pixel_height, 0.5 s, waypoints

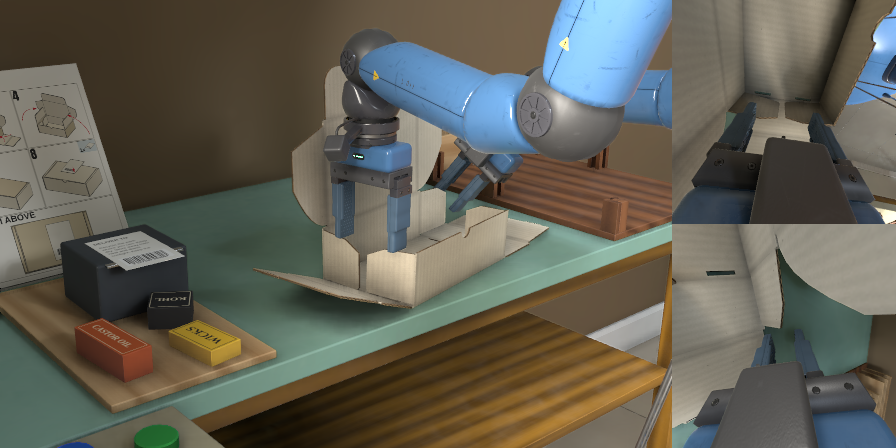R 185 423 1416, -58 80 17, -63 -57 52, 30. L 44 383 1113, 0 100 -1, 76 0 -65, 76. Base. Camera 466, 0 32 95, 100 0 0

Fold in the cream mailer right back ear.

R435201043500499500500 L368239074500500500501 B500500500
